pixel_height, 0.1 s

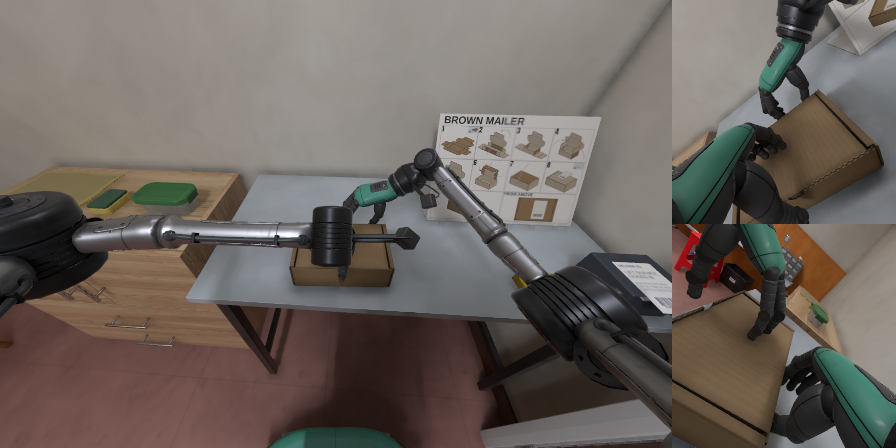R 62 414 433, -21 98 1, -98 -21 1, 36, tips 15 21 125, 21 72 125, 4 73 125, -13 73 122, -28 75 109. L 13 387 304, 1 100 7, -1 7 -100, 80, tips 15 1 124, 21 -93 126, 4 -96 124, -13 -94 121, -28 -95 107. Base. Head 0 34. Camera 469, 0 69 72, 100 0 0

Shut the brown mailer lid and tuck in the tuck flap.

R358223058500500500496t500504499i500497500m500497500r500497500l500498500 L341256082499500500497t500498500i500502500m500504501r500503500l500500500 B500500500
